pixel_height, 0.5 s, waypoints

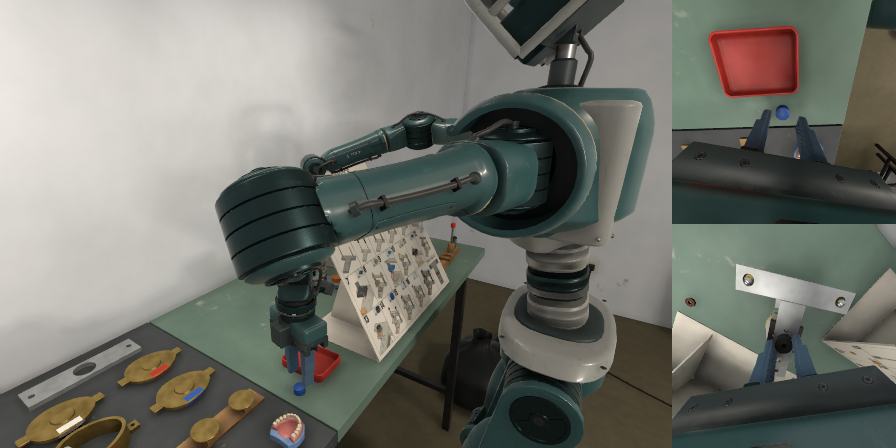R -59 377 973, 1 100 0, -23 0 97, 23. L -69 466 551, 1 100 -1, 65 -1 -76, 35. Base. Camera 510, 0 32 95, 100 1 0

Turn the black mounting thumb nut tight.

R315242127502619500477 L299371045500500500500 B500500500
